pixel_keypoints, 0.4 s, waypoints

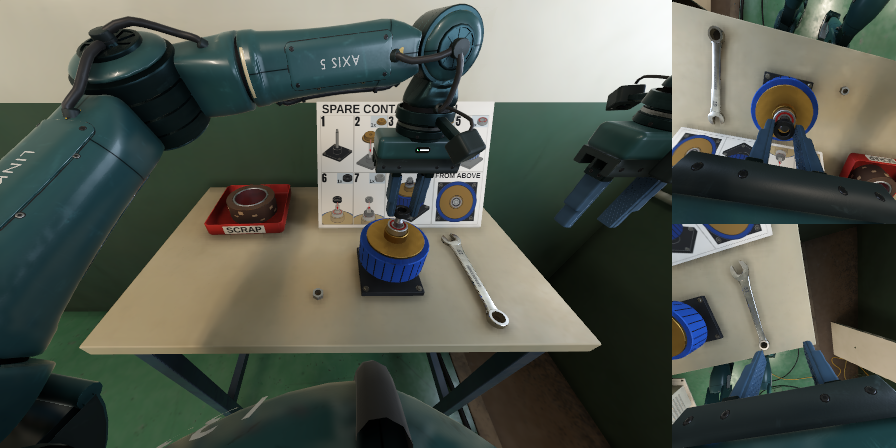R 355 -10 313, 0 77 64, 100 0 0, 53. L 110 -27 370, 0 77 64, -100 -1 0, 27. Base. Head 8 40. Camera 384, 0 -77 -64

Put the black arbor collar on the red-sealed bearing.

R833355500 L578388550551490539573490540 B500500500
